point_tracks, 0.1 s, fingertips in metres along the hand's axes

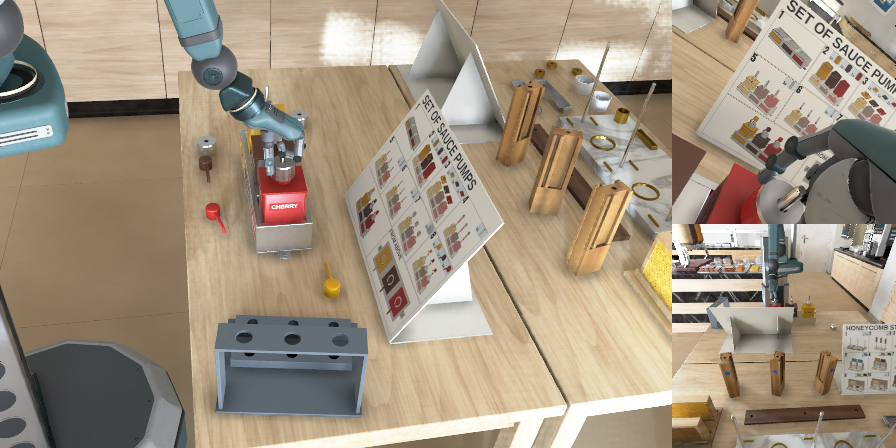R -101 -115 1297, -7 72 70, 100 8 2, 14, tips -6 27 124, 35 66 125, 7 45 69. Base. Camera 1723, 7 -77 -64
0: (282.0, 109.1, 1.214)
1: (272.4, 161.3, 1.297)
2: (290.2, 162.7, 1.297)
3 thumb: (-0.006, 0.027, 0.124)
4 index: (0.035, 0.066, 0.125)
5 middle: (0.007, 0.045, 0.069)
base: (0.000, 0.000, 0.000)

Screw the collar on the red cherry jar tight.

0: (282.2, 109.1, 1.214)
1: (276.2, 161.5, 1.297)
2: (286.8, 162.3, 1.297)
3 thumb: (0.003, 0.034, 0.124)
4 index: (0.030, 0.059, 0.123)
